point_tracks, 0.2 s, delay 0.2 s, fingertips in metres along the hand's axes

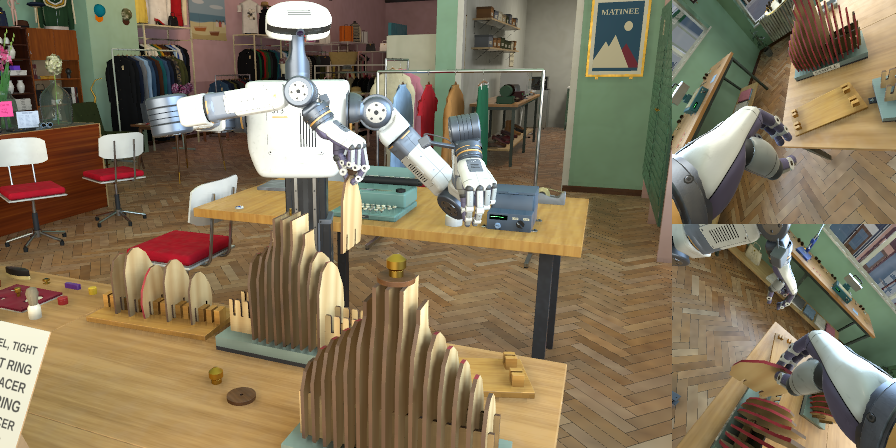R 32 -105 1366, 3 96 27, 95 6 -30, 2, tips 15 41 124, 21 59 125, 5 57 124, -10 40 67, -22 39 60. L 307 -13 1377, 1 97 26, -11 -26 96, 23, tips 15 -28 124, 23 -66 126, 6 -66 125, -10 -40 66, -21 -39 59. Base. Camera 637, -1 -97 -26
0: (347.7, 124.8, 1.333)
1: (344.4, 177.3, 1.369)
2: (353.5, 177.6, 1.362)
3 thumb: (0.015, 0.041, 0.124)
4 index: (0.021, 0.059, 0.125)
5 middle: (0.005, 0.057, 0.124)
6 ring: (-0.010, 0.040, 0.067)
7 little: (-0.022, 0.039, 0.060)
10: (470.0, 166.1, 1.346)
11: (464.7, 215.3, 1.398)
12: (470.6, 219.8, 1.357)
13 thumb: (0.015, -0.028, 0.124)
14 index: (0.023, -0.066, 0.126)
15 middle: (0.006, -0.066, 0.125)
16 ring: (-0.010, -0.040, 0.066)
17 little: (-0.021, -0.039, 0.059)
base: (0.000, 0.000, 0.000)

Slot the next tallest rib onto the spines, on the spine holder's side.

0: (353.7, 143.2, 1.297)
1: (351.2, 196.7, 1.332)
2: (360.1, 197.0, 1.326)
3 thumb: (0.015, 0.049, 0.121)
4 index: (0.022, 0.056, 0.124)
5 middle: (0.004, 0.054, 0.123)
7 little: (-0.021, 0.039, 0.059)
10: (469.9, 166.1, 1.346)
11: (464.5, 215.2, 1.398)
12: (470.5, 219.8, 1.357)
13 thumb: (0.015, -0.027, 0.125)
16 ring: (-0.010, -0.040, 0.067)
